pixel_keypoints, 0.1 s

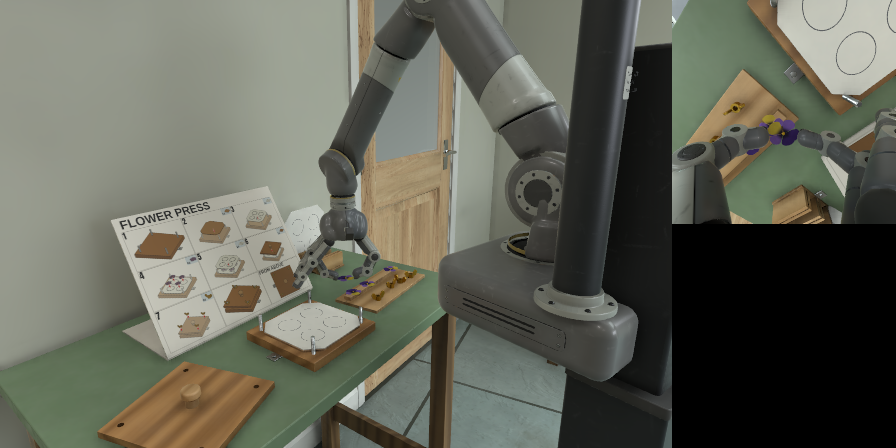R 23 130 1067, 4 96 27, -100 6 -6, 33, tips 0 -30 158, 30 116 164, 0 26 160, -30 115 164. Base. Camera 1279, -3 -96 -27

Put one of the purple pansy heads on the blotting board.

R493515461504587460486588463t500501499i500500499m500498499r500500500 B500500500
